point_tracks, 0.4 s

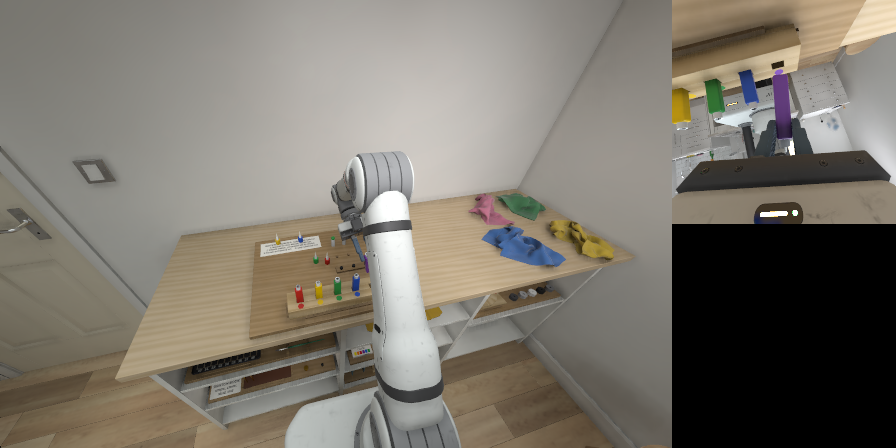R 95 99 691, 32 91 -28, 95 -31 7, 21. Base. Camera 679, 0 -79 -62
0: (352.6, 220.0, 0.725)
1: (359.6, 257.2, 0.690)
2: (372.1, 252.9, 0.693)
base: (0.000, 0.000, 0.000)

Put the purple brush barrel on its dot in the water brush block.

0: (363.2, 230.0, 0.749)
1: (367.9, 265.4, 0.694)
2: (379.1, 263.2, 0.700)
